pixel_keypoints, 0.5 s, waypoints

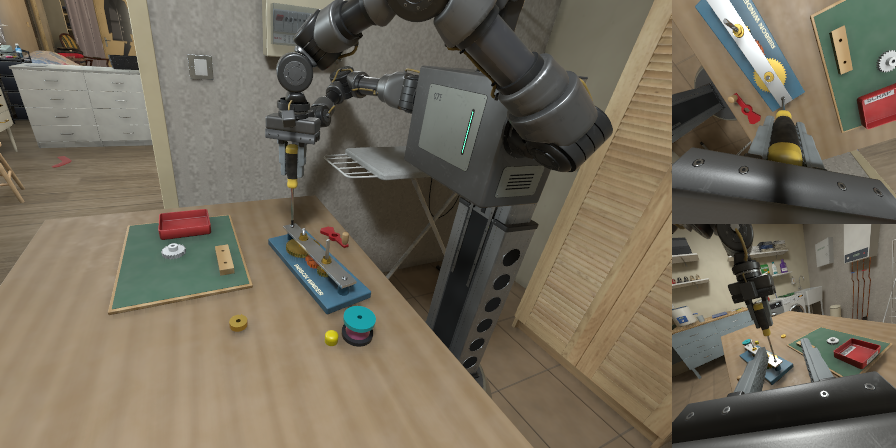R -132 -239 948, -15 49 -86, -99 -14 9, 46. L -101 -124 766, -8 88 47, -97 -17 16, 29. Base. Camera 462, 8 -88 -47

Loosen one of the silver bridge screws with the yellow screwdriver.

R463359500 L457344500452424488460422513 B500500500
